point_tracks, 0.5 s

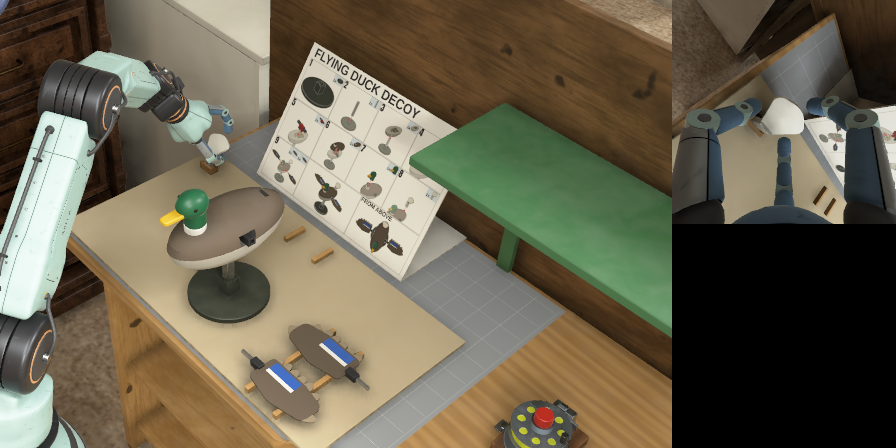R -249 -167 1975, 39 34 85, 90 5 -43, 58, tips 0 -37 147, 32 18 146, -32 19 147. Base. Camera 1268, 6 -75 -66
0: (183.9, 116.5, 1.873)
1: (198.6, 141.7, 1.992)
2: (230.5, 142.2, 1.959)
3: (0.000, -0.037, 0.147)
4: (0.032, 0.018, 0.146)
5: (-0.032, 0.019, 0.147)
base: (0.000, 0.000, 0.000)

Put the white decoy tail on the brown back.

0: (184.7, 117.3, 1.876)
1: (201.3, 142.4, 1.993)
2: (229.2, 142.8, 1.964)
3: (0.000, -0.032, 0.147)
4: (0.028, 0.016, 0.146)
5: (-0.028, 0.016, 0.147)
